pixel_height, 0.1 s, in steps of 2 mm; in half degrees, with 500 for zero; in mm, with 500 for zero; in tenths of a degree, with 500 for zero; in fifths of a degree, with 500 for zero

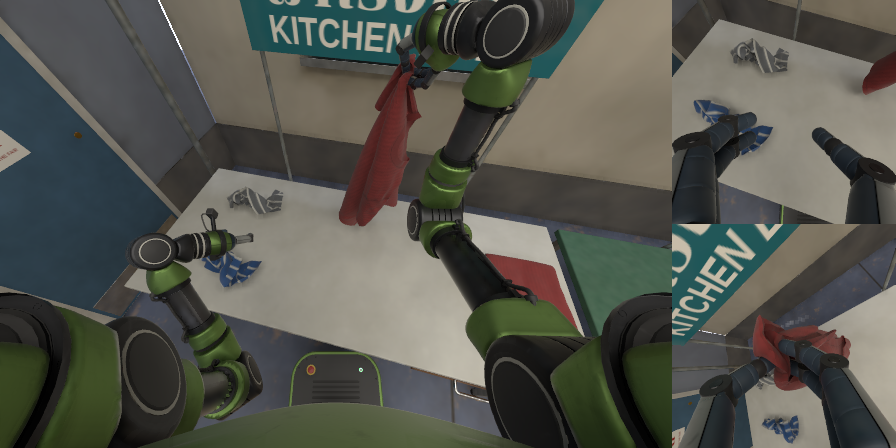R 163 211 544, -6 71 70, 75 50 -43, 0, tips 0 -12 143, 12 2 146, -12 3 145. L -300 572 356, 0 77 64, 100 0 0, 60, tips 0 40 145, 12 -38 146, -12 -38 147. Base. Head 0 55. Camera 1693, 0 82 57, 100 0 0

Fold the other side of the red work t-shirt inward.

R410073741500500500500t500527483i500476485m500479488 L235235560500500500500t500500500i500500500m500500500 B477549444 E500499
